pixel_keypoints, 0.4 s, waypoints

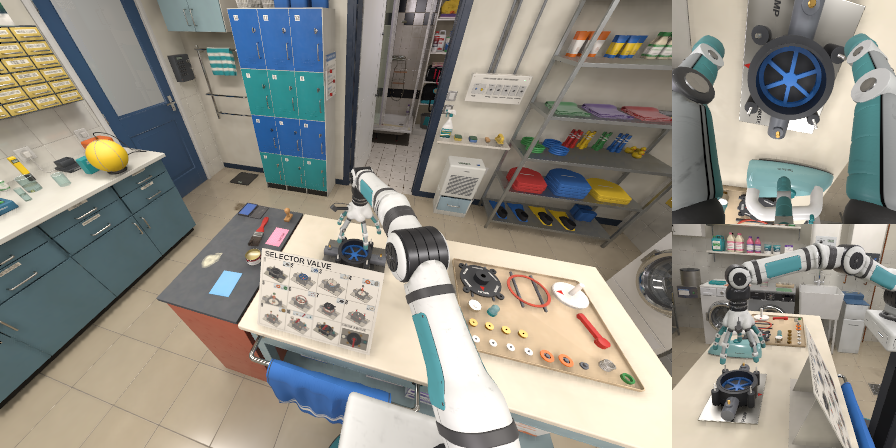R 88 29 961, 0 75 66, 82 -38 43, 158, tips 0 -90 147, 86 -28 147, 52 72 147, -52 72 147, -86 -28 146. Base. Head 15 41. Camera 860, 0 -75 -66

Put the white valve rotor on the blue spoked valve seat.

R521475501503522500536497500t500500500i499500500m500500500r500500500l501500500 B500489500
